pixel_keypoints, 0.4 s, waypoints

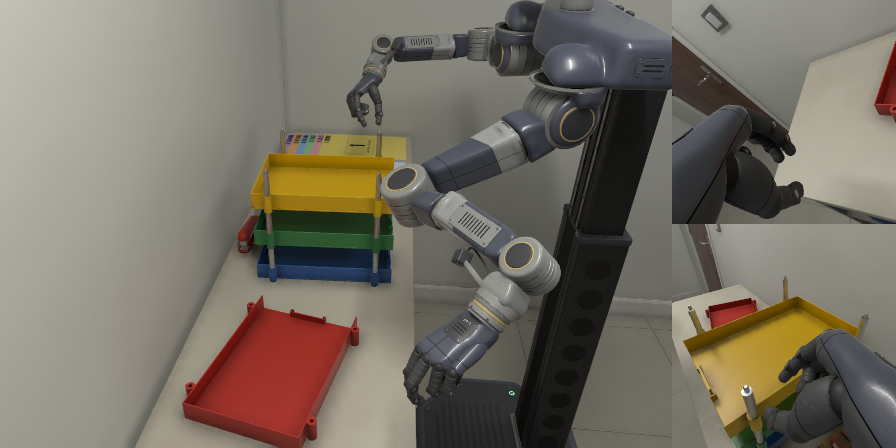R 94 -278 1511, 25 96 -9, -86 18 -49, 17, tips 15 25 125, 15 70 126, 6 43 74, -10 41 65, -21 40 59. L 139 249 842, -15 89 43, 86 -10 50, 28, tips 15 -25 125, 24 -68 126, 7 -69 125, -10 -41 66, -22 -39 60. Base. Camera 868, 0 -86 -52

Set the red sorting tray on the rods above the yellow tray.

R521258467534323500523328491t500500500i500500500m500500500r500499501l500499501 L610649500602739499580750502t500500500i500501500m500500500r500500500l500500500 B500500500
